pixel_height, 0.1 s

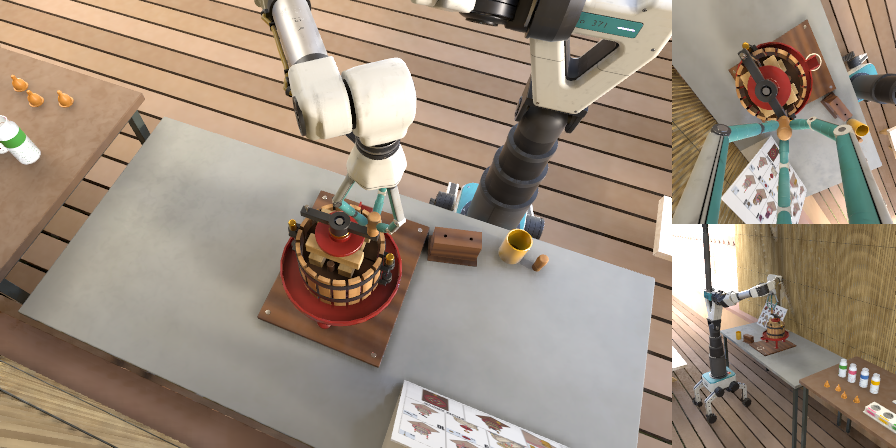R 50 723 405, 2 100 -1, 99 -2 14, 20, tips 0 -15 199, 15 8 199, -14 8 199. Base. Camera 1091, -2 88 48, 100 2 0

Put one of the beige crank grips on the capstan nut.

R373218368500500500486t500503499i497498499m503498499 B500500500
